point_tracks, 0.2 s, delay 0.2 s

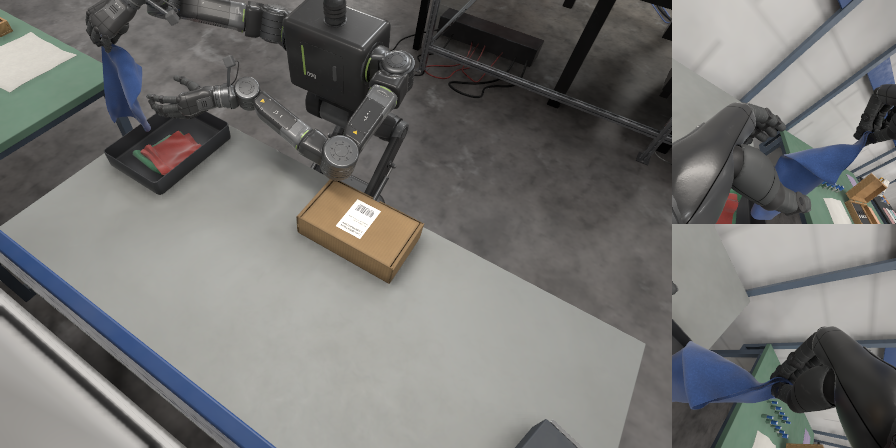R -586 -457 1149, -54 27 80, -51 65 -56, 0, tips 15 39 125, 22 50 126, 2 48 126, -13 47 122, -28 49 109. L -457 -362 1199, -88 -38 29, 48 -69 53, 86, tips 15 4 124, 21 -97 125, 4 -97 125, -12 -97 121, -28 -97 106. Base. Camera 1883, 3 -59 -80
0: (113.3, 14.9, 1.053)
1: (109.4, 43.0, 1.154)
2: (103.2, 46.3, 1.143)
3: (0.015, 0.039, 0.125)
4: (0.022, 0.050, 0.126)
5: (0.002, 0.048, 0.126)
6: (-0.013, 0.047, 0.122)
7: (-0.028, 0.049, 0.109)
10: (199.4, 101.3, 1.163)
11: (177.4, 77.4, 1.227)
12: (150.3, 98.4, 1.170)
13: (0.015, 0.004, 0.124)
14: (0.021, -0.097, 0.125)
15: (0.004, -0.097, 0.125)
16: (-0.012, -0.097, 0.121)
17: (-0.028, -0.097, 0.106)
base: (0.000, 0.000, 0.000)

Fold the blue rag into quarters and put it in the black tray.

3: (0.019, 0.072, 0.108)
4: (0.019, 0.031, 0.117)
5: (0.005, 0.038, 0.121)
10: (199.5, 101.3, 1.163)
11: (177.4, 77.4, 1.227)
12: (150.3, 98.4, 1.170)
17: (-0.027, -0.097, 0.106)
